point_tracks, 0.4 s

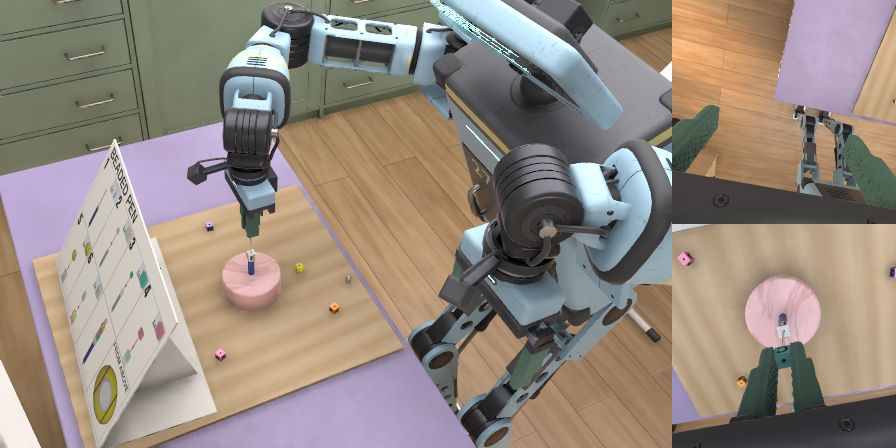R -149 4 1294, -7 71 70, -45 -65 61, 13. L 167 120 812, -6 70 71, -44 -66 61, 110. Base. Camera 1109, 6 -70 -71
0: (248.0, 173.0, 1.210)
1: (252.7, 231.3, 1.284)
2: (245.5, 218.8, 1.305)
10: (513.1, 260.1, 0.727)
11: (455.5, 290.7, 0.852)
12: (523.2, 380.0, 0.772)
base: (0.000, 0.000, 0.000)

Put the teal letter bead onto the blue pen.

0: (247.5, 176.5, 1.214)
1: (251.4, 231.9, 1.292)
2: (247.1, 224.3, 1.305)
10: (513.0, 260.2, 0.727)
11: (455.4, 290.7, 0.852)
12: (523.1, 380.0, 0.772)
